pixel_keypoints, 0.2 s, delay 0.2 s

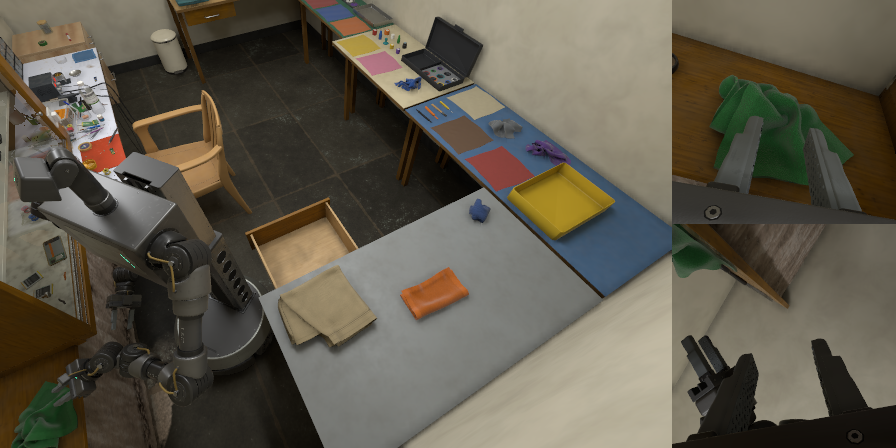R -839 401 1267, 13 93 -34, 66 18 73, 44. L -893 554 1041, -79 62 4, -54 -72 44, 34. Base. Camera 2038, 1 -56 -83

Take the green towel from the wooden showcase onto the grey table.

L235732493213744518212769516 B500500500
